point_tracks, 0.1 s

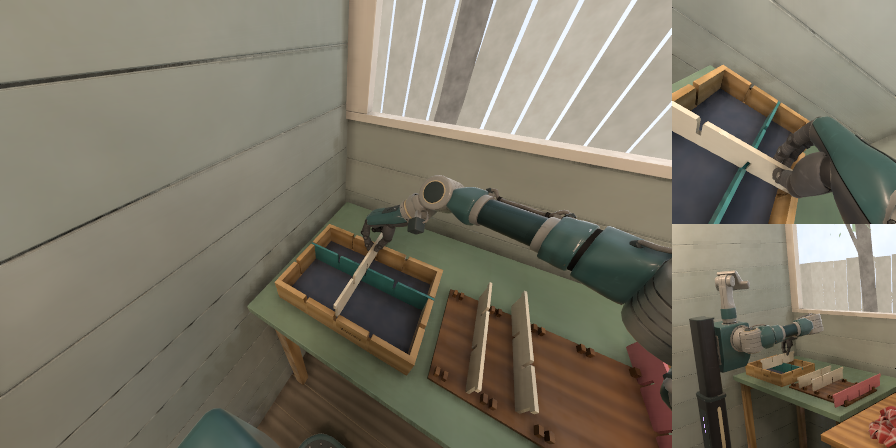R 102 60 603, -9 78 62, -85 -39 36, 1, tips 15 40 124, 23 55 126, 7 55 125, -10 43 56, -22 41 51. Base. Camera 571, 0 -74 -67
0: (383.2, 208.8, 0.529)
1: (376.6, 247.0, 0.600)
2: (369.6, 243.7, 0.607)
3: (0.015, 0.040, 0.124)
4: (0.023, 0.055, 0.126)
5: (0.007, 0.055, 0.125)
6: (-0.010, 0.043, 0.056)
7: (-0.022, 0.041, 0.051)
base: (0.000, 0.000, 0.000)

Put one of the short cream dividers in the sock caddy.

0: (383.3, 209.9, 0.535)
1: (376.2, 247.8, 0.604)
2: (369.5, 244.7, 0.612)
3: (0.016, 0.059, 0.116)
4: (0.022, 0.045, 0.122)
5: (0.006, 0.047, 0.121)
6: (-0.011, 0.042, 0.056)
7: (-0.021, 0.041, 0.052)
